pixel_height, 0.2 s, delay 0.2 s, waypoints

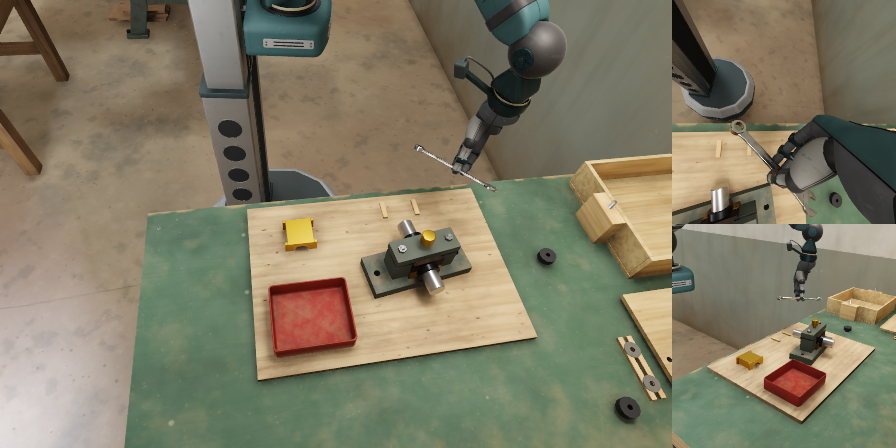R 266 563 535, -36 81 -47, 40 59 70, 8, tips 16 33 125, 21 56 125, 3 55 125. Base. Camera 725, 5 82 57, 100 -7 0

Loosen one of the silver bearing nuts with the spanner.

R439170141522460509492t502523492i499488495m502491495 B500500500
